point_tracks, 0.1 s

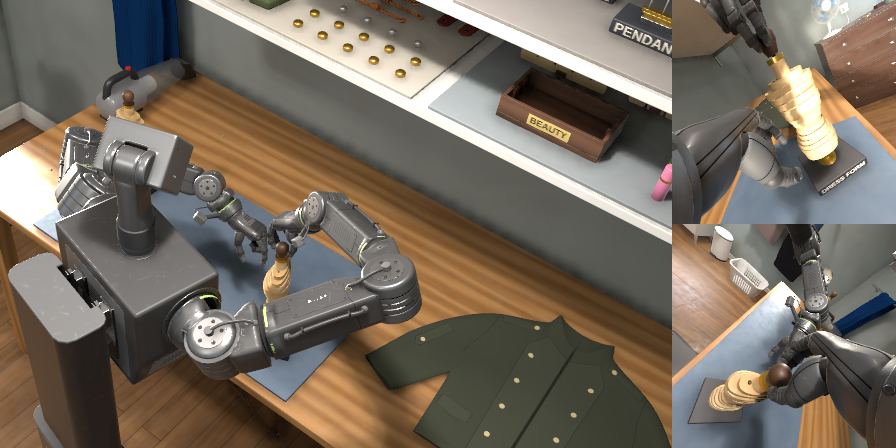R -114 53 1762, -9 72 69, -76 -49 42, 29, tips 13 20 105, 20 62 106, 5 61 106, -8 34 49, -18 35 43. L -195 84 1905, 6 90 44, -94 -10 33, 23, tips 12 -15 104, 13 -64 105, 5 -37 62, -9 -34 55, -18 -34 49. Base. Camera 1596, 11 -71 -70
0: (285.4, 207.2, 1.679)
1: (291.2, 253.0, 1.751)
2: (274.7, 241.7, 1.772)
3: (0.013, 0.020, 0.105)
4: (0.020, 0.062, 0.106)
5: (0.005, 0.061, 0.106)
6: (-0.008, 0.034, 0.049)
7: (-0.018, 0.035, 0.043)
10: (247.0, 212.8, 1.852)
11: (244.2, 257.8, 1.912)
12: (260.6, 259.8, 1.898)
13: (0.012, -0.015, 0.104)
14: (0.013, -0.064, 0.105)
15: (0.005, -0.037, 0.062)
16: (-0.009, -0.034, 0.055)
17: (-0.018, -0.034, 0.049)
base: (0.000, 0.000, 0.000)

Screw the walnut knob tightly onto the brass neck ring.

0: (285.8, 207.4, 1.678)
1: (294.1, 249.0, 1.761)
2: (270.5, 245.3, 1.761)
4: (0.020, 0.064, 0.105)
6: (-0.008, 0.034, 0.052)
7: (-0.018, 0.034, 0.047)
10: (246.9, 212.7, 1.853)
11: (244.0, 257.7, 1.912)
12: (260.4, 259.7, 1.898)
17: (-0.018, -0.034, 0.048)
